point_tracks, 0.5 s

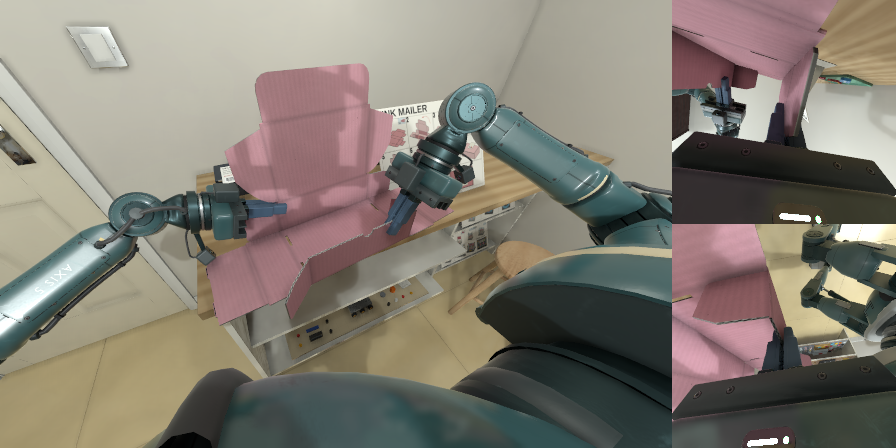R 102 5 412, -40 81 42, 50 58 -64, 3. L -112 -33 443, 83 -10 54, -50 -56 66, 2. Base. Head -25 42. Camera 1242, 0 -74 -67
0: (428.4, 165.7, 0.361)
1: (386.6, 222.2, 0.419)
2: (394.7, 229.5, 0.404)
10: (209.3, 210.3, 0.378)
11: (276.5, 203.3, 0.451)
12: (280.2, 209.1, 0.436)
base: (0.000, 0.000, 0.000)
head: (-0.436, 0.732)

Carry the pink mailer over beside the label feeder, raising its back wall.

0: (365.1, 193.8, 0.353)
1: (331.3, 247.1, 0.412)
2: (336.4, 254.6, 0.398)
10: (150.0, 230.2, 0.386)
11: (226.3, 222.5, 0.454)
12: (227.5, 228.4, 0.440)
